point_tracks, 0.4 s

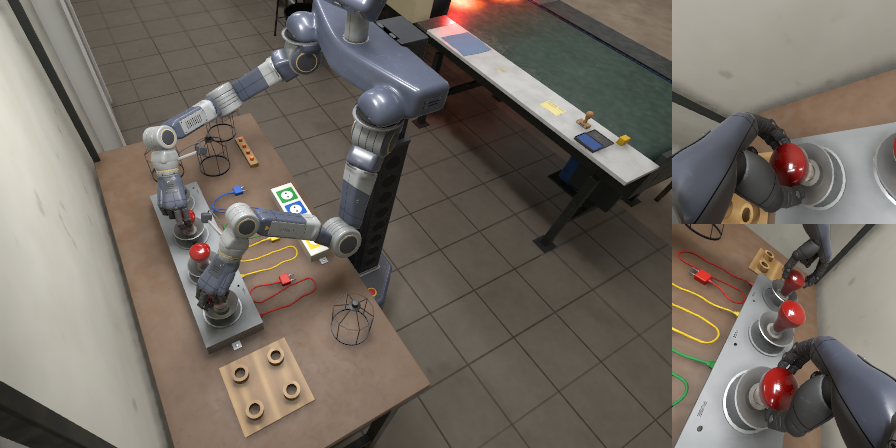R -449 -23 1231, -7 62 78, 28 77 -58, 51, tips 15 14 124, 24 80 125, 6 80 126, -10 40 63, -21 39 56. L -310 183 1080, -5 62 78, 58 -62 53, 52, tips 16 -13 125, 24 -80 126, 6 -80 125, -10 -40 64, -21 -39 58. Base. Camera 1117, 6 -62 -78
0: (174.6, 187.7, 1.137)
1: (183.4, 206.4, 1.251)
2: (185.1, 224.4, 1.210)
3: (0.015, 0.014, 0.124)
4: (0.024, 0.080, 0.125)
5: (0.006, 0.080, 0.126)
6: (-0.010, 0.040, 0.063)
7: (-0.021, 0.039, 0.056)
10: (208.0, 268.4, 0.986)
11: (226.4, 283.4, 1.099)
12: (206.4, 302.9, 1.061)
13: (0.016, -0.013, 0.125)
14: (0.024, -0.080, 0.126)
15: (0.006, -0.080, 0.125)
16: (-0.010, -0.040, 0.064)
17: (-0.021, -0.039, 0.058)
base: (0.000, 0.000, 0.000)

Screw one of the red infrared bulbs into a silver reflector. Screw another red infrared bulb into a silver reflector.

0: (174.5, 187.6, 1.137)
1: (190.5, 209.1, 1.247)
2: (177.6, 221.7, 1.214)
3: (0.017, 0.031, 0.122)
4: (0.023, 0.070, 0.124)
5: (0.006, 0.070, 0.123)
6: (-0.010, 0.040, 0.059)
7: (-0.021, 0.040, 0.054)
10: (208.2, 268.3, 0.985)
11: (227.3, 291.6, 1.084)
12: (205.2, 294.3, 1.075)
13: (0.016, -0.030, 0.122)
14: (0.023, -0.069, 0.124)
15: (0.006, -0.070, 0.123)
16: (-0.010, -0.040, 0.060)
17: (-0.020, -0.040, 0.055)
